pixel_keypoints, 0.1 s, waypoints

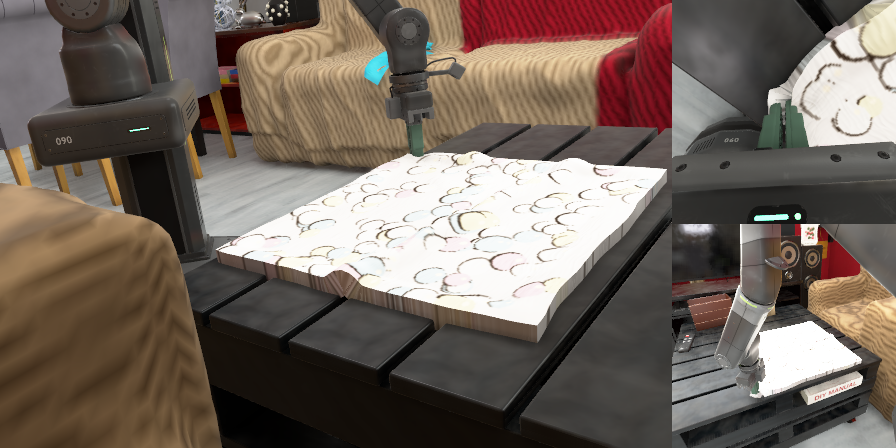R 148 -123 1206, 14 95 29, 16 27 -95, 3. Camera 804, -13 -93 -34

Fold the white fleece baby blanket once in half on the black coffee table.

R573302498578399500581402496
